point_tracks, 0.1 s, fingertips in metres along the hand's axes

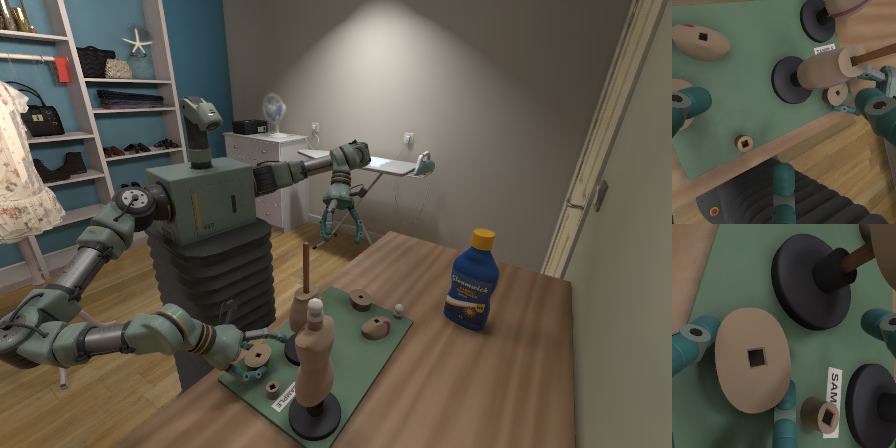R -176 318 751, 61 49 62, 66 11 -74, 86, tips 0 -59 147, 60 35 147, -22 14 150. L -3 34 887, -11 96 -24, -25 -26 -93, 92, tips 0 65 147, 57 -33 146, -27 -16 146. Base. Camera 647, 3 -92 -40
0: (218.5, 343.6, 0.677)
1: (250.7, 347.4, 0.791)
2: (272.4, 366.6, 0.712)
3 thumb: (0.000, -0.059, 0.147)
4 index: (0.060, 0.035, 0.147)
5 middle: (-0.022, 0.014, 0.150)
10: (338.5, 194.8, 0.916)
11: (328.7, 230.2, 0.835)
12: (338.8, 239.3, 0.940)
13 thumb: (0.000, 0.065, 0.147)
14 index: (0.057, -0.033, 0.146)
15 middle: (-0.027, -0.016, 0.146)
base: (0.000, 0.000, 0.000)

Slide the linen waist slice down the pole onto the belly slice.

0: (218.5, 343.6, 0.677)
1: (252.1, 348.7, 0.785)
2: (270.7, 365.1, 0.717)
3 thumb: (0.000, -0.056, 0.147)
5 middle: (-0.018, 0.009, 0.149)
10: (338.4, 194.7, 0.916)
11: (328.7, 230.2, 0.835)
12: (338.8, 239.3, 0.940)
14 index: (0.057, -0.033, 0.147)
15 middle: (-0.027, -0.016, 0.147)
